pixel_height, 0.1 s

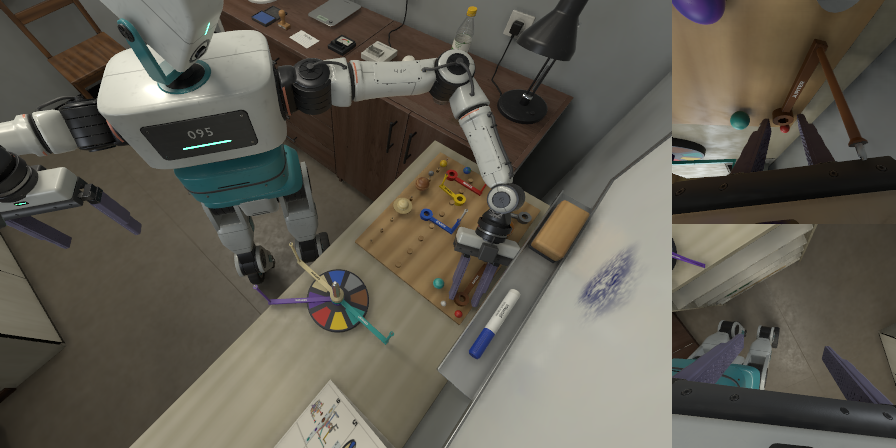R -494 511 262, 0 100 0, -98 0 -19, 128. L 279 752 189, -23 74 -63, 94 0 -34, 43. Base. Camera 785, -4 88 47, 100 5 0

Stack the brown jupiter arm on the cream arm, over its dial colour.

R098233275 L462296029500500500460 B500500500
